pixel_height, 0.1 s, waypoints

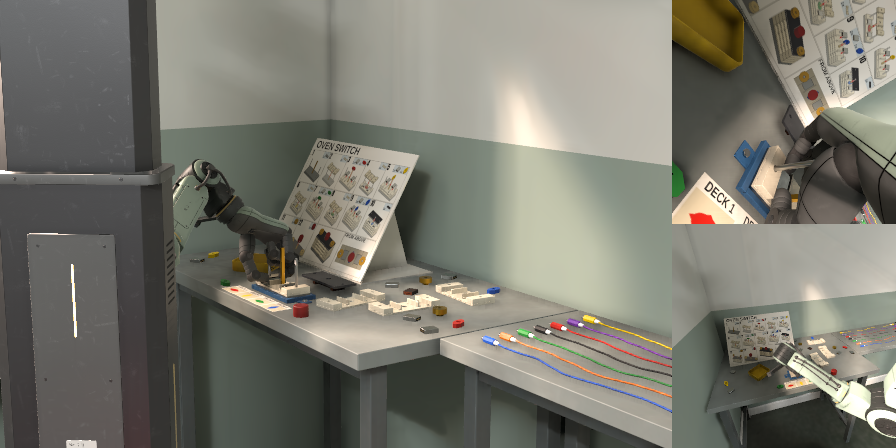R -126 525 2129, 25 90 -36, 85 -3 52, 11, tips 22 35 129, 23 76 131, 8 53 79, -13 50 71. Base. Camera 545, 0 19 98, 100 0 0

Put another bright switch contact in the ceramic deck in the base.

R276281019500500500503t500498500i500502500m500500501r500500501 B501500500
